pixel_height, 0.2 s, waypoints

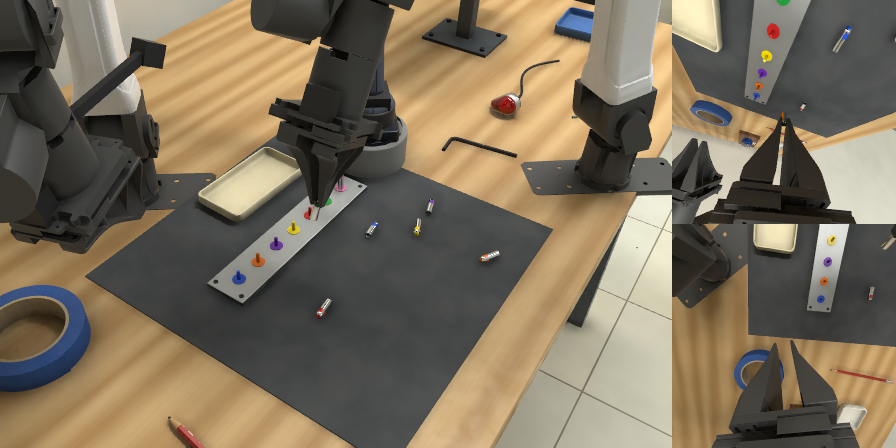R -192 410 484, 11 98 17, 95 -5 -31, 18. L -12 439 536, -28 86 -42, 91 10 -41, 6. Camera 530, 1 67 75, 100 -1 0

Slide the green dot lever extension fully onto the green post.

R104196128491495506500 L322183083521486491494
